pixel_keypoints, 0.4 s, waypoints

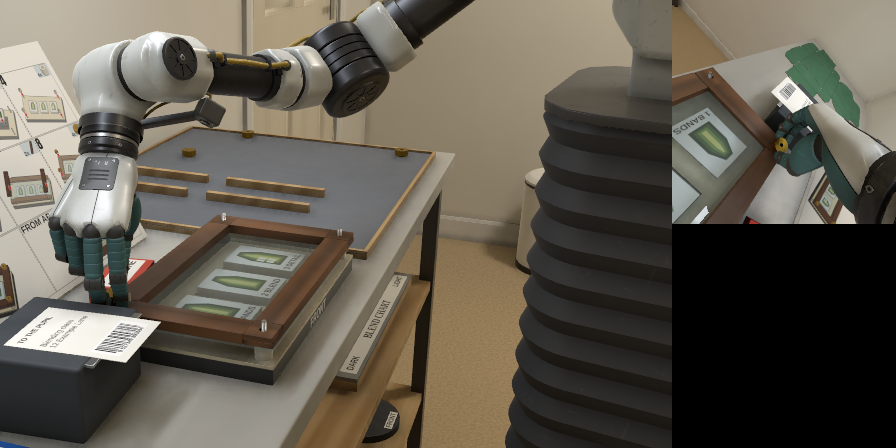R -225 68 836, -3 93 36, -1 36 -93, 15, tips 12 31 123, 25 62 124, 6 61 124, -9 40 61, -21 40 55. Base. Camera 434, 3 -94 -35

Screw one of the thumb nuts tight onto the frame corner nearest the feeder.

R275433499292594488275603511t506515496i498493498m500495498r499501496l500500498 B500500500
